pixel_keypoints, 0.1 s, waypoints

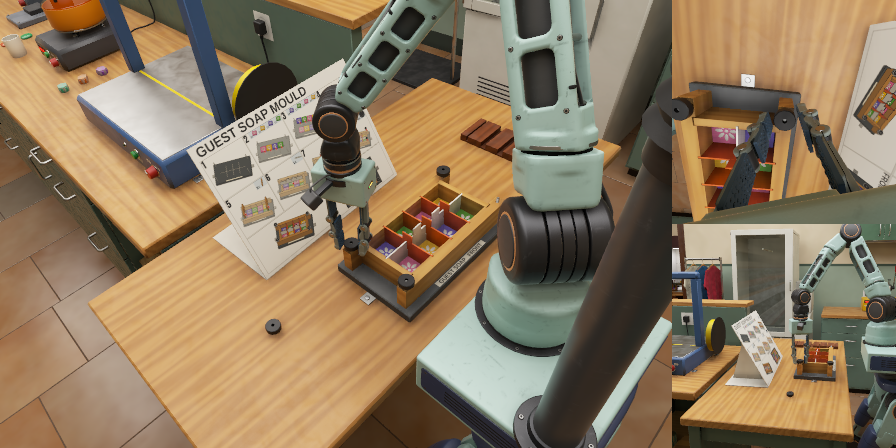R 29 32 934, 10 71 70, -90 -23 36, 38. Base. Camera 774, -10 -70 -70

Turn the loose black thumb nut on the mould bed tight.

R509453502519525509508522494 B501500500
